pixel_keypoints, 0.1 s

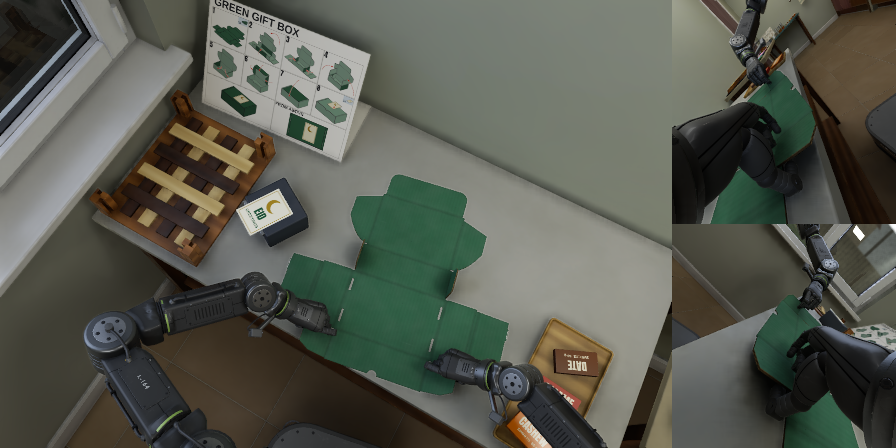R 236 335 1277, -20 30 93, -91 -41 -7, 28, tips 13 11 90, 13 67 92, 5 37 63, -8 34 56, -18 33 50. L -41 245 1313, 21 42 88, -93 -18 31, 28, tips 13 -11 90, 13 -68 91, 5 -37 62, -8 -34 56, -18 -33 50. Base. Camera 1316, 0 -38 -93

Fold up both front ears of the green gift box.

R617710486610723487587709489t500500500i500500500m501500499r500499499l500500500 L477636482477652485499662485t500499500i500500500m500500499r500500500l500500500 B500500500
